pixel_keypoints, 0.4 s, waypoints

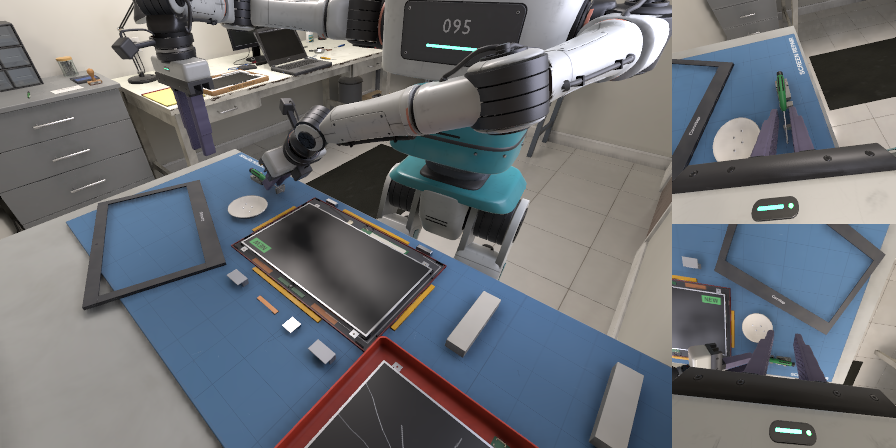R -275 -162 694, 3 79 61, -73 -40 56, 36. L -151 -101 807, -46 25 85, 74 -42 52, 20. Base. Camera 443, -2 -79 -61

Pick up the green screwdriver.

R349291498374387499360376499 L453405499440433492434438505 B500500500
